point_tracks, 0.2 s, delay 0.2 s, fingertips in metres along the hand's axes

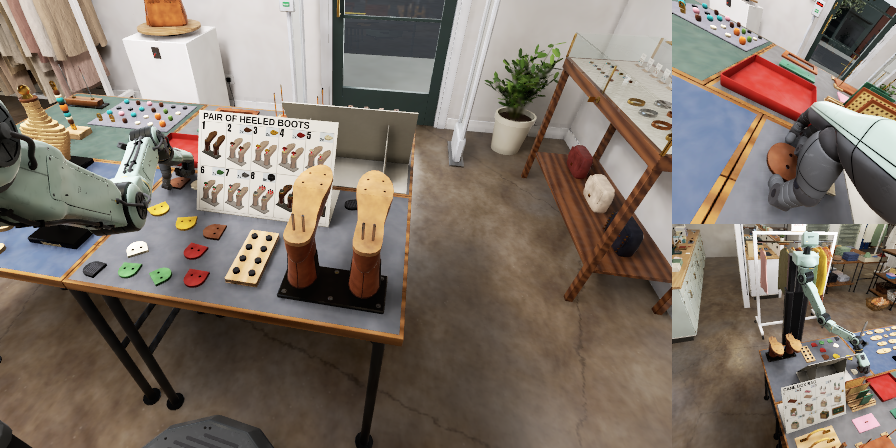R -545 -147 1248, -18 72 67, 27 -62 73, 39, tips 20 16 139, 20 96 141, 8 52 89, -13 48 80. Base. Camera 714, 1 -76 -65
0: (171.4, 150.2, 1.167)
1: (170.6, 184.8, 1.226)
2: (180.8, 175.5, 1.270)
3 thumb: (0.020, 0.016, 0.139)
4 index: (0.020, 0.096, 0.141)
5 middle: (0.008, 0.052, 0.089)
6 ring: (-0.013, 0.048, 0.080)
base: (0.000, 0.000, 0.000)

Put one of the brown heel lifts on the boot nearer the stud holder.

0: (171.8, 151.5, 1.170)
1: (171.8, 185.3, 1.233)
2: (180.6, 177.3, 1.270)
3 thumb: (0.022, 0.022, 0.131)
4 index: (0.022, 0.092, 0.133)
